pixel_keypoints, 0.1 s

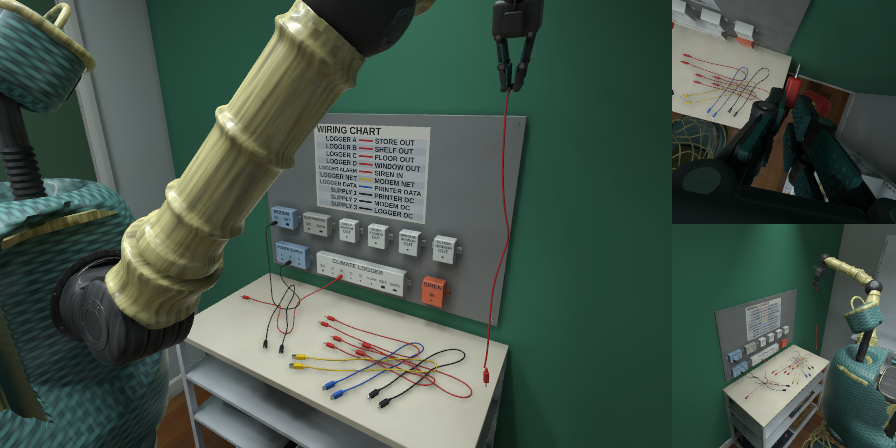R 362 -294 774, 17 84 52, 85 15 -51, 11. Camera 766, -2 -94 -34

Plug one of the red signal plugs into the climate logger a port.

R679186500669285496680284504
